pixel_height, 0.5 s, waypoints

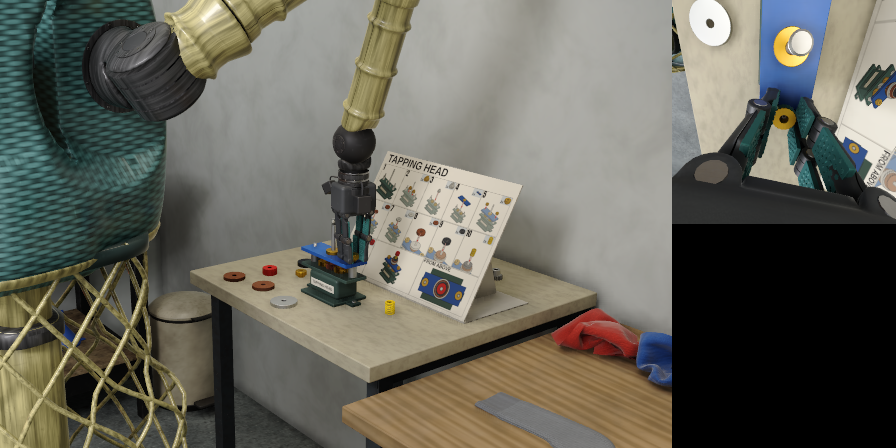R 39 590 1835, 0 100 0, 89 0 45, 22. Base. Camera 708, 0 28 96, 100 -1 0

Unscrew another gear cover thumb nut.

R352250118500500500512 B500500500
